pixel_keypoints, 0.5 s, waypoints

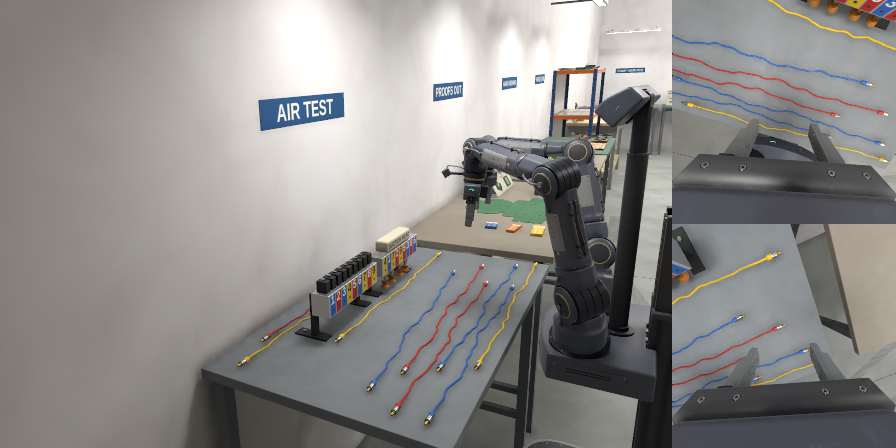R 559 -79 1987, 3 93 36, 74 -26 62, 70. L 422 -13 1639, -4 97 26, 32 -23 92, 69. Base. Camera 746, -4 -96 -27

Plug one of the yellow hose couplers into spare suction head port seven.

R627460532620501552630499527 L614486514603537498606542521 B500500500
